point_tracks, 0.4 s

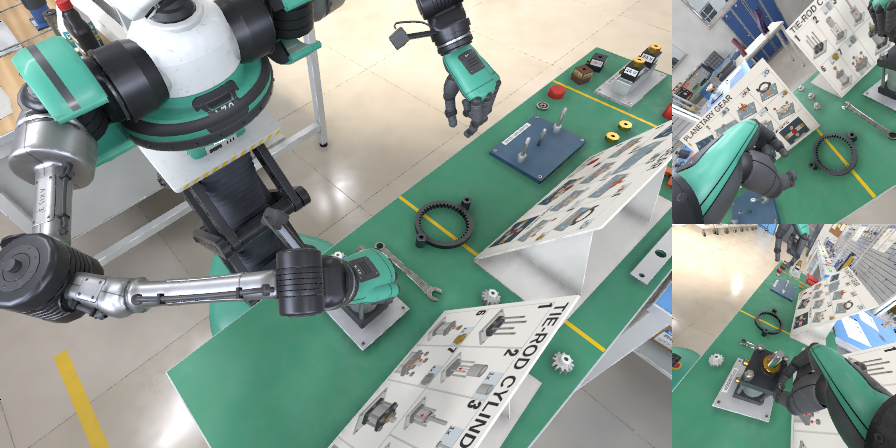R 38 102 650, -2 50 87, 85 -45 28, 0, tips 15 36 125, 16 60 124, 6 43 72, -10 40 63, -21 39 57. L 232 -182 767, 8 60 79, -58 -62 53, 11, tips 15 -28 124, 15 -65 125, 6 -43 74, -10 -40 66, -22 -39 59. Base. Camera 733, -8 -60 -80
0: (365.4, 254.8, 0.546)
1: (353.5, 290.8, 0.647)
2: (364.1, 284.5, 0.653)
3: (0.015, 0.036, 0.125)
4: (0.016, 0.060, 0.124)
5: (0.006, 0.043, 0.072)
6: (-0.010, 0.040, 0.063)
7: (-0.021, 0.039, 0.057)
10: (471.6, 66.6, 0.672)
11: (453.9, 121.0, 0.775)
12: (466.2, 129.1, 0.759)
13: (0.015, -0.028, 0.124)
14: (0.015, -0.065, 0.125)
15: (0.006, -0.043, 0.074)
16: (-0.010, -0.040, 0.066)
17: (-0.022, -0.039, 0.059)
base: (0.000, 0.000, 0.000)

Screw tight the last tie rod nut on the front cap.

0: (355.5, 256.0, 0.548)
1: (352.6, 285.8, 0.654)
2: (365.0, 288.2, 0.651)
3: (0.017, 0.052, 0.119)
4: (0.018, 0.049, 0.121)
5: (0.006, 0.043, 0.067)
6: (-0.010, 0.040, 0.060)
7: (-0.021, 0.039, 0.054)
10: (471.5, 66.4, 0.672)
11: (453.9, 120.8, 0.775)
12: (466.1, 128.9, 0.759)
15: (0.006, -0.043, 0.073)
17: (-0.021, -0.039, 0.059)
